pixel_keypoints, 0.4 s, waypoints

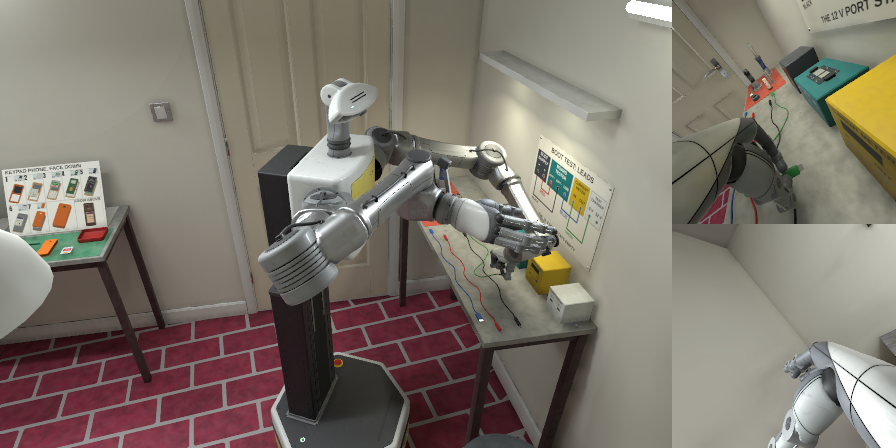R 378 -6 903, 99 8 15, 10 42 -90, 104, tips 9 -10 133, 25 112 135, 7 113 135, -11 113 131. L 581 177 1626, 8 82 57, 20 54 -81, 0, tips 18 -41 123, 19 -62 122, 7 -49 68, -11 -46 60. Base. Camera 1894, -5 -84 -53

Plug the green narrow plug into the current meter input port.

R635486500679475500709515500 L675544511671586510668581510t505479488i503513494m500500501r500500500 B500500499
